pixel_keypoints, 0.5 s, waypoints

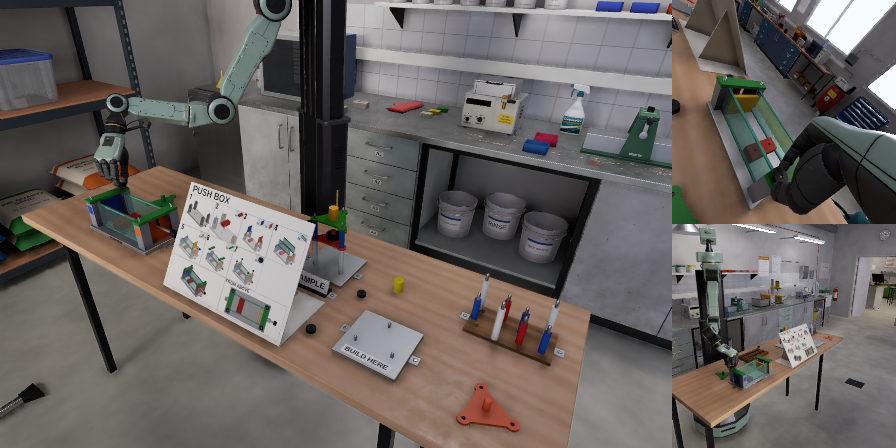R -738 -143 1448, -2 87 49, -5 49 -87, 7, tips 19 37 148, 21 74 150, 8 53 83, -13 48 74. Base. Camera 734, 2 -87 -49

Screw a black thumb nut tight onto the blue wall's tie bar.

R278387500288435497284438504t503522493i503478492m500500495r500502495 B500500500
